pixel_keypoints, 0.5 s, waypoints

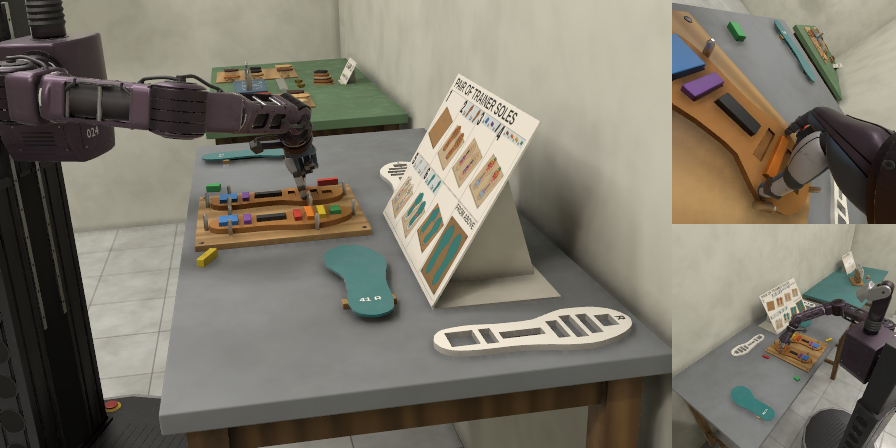R -71 -74 1572, 22 91 36, -12 -34 93, 50, tips 12 -3 104, 12 81 105, 5 37 60, -9 34 52, -18 33 47. Base. Camera 502, -5 -94 -34

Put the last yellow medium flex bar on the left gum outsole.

R451355498465446500464432496t500502500i500498500m500500502r500500504l500499503 B500500500
